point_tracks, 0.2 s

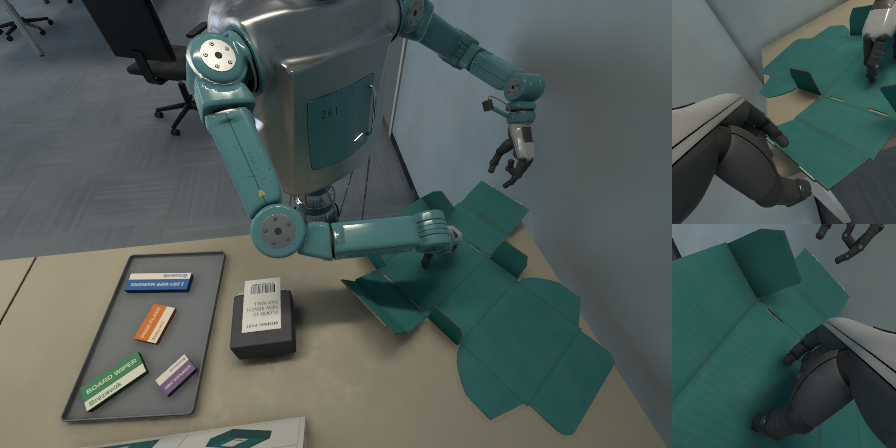R 255 82 787, 0 63 78, 82 -44 36, 44, tips 15 7 124, 14 89 125, 6 44 73. L 444 -130 846, -23 67 70, -33 -73 60, 29, tips 15 -16 124, 15 -78 126, 6 -44 74. Base. Camera 1464, 0 -62 -78
0: (449.4, 225.7, 0.694)
1: (426.8, 261.6, 0.776)
2: (444.7, 249.3, 0.799)
3: (0.015, 0.007, 0.124)
4: (0.014, 0.089, 0.125)
5: (0.006, 0.044, 0.073)
10: (528.1, 136.8, 0.762)
11: (493.0, 169.4, 0.861)
12: (504.6, 181.1, 0.832)
13: (0.015, -0.016, 0.124)
14: (0.015, -0.078, 0.126)
15: (0.006, -0.044, 0.074)
base: (0.000, 0.000, 0.000)

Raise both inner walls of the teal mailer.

0: (446.3, 230.2, 0.707)
1: (422.8, 265.5, 0.786)
2: (441.3, 253.0, 0.812)
3: (0.015, 0.003, 0.124)
4: (0.015, 0.089, 0.126)
10: (531.6, 135.9, 0.781)
11: (495.8, 169.4, 0.874)
12: (509.6, 180.1, 0.847)
13: (0.015, -0.016, 0.125)
14: (0.015, -0.077, 0.126)
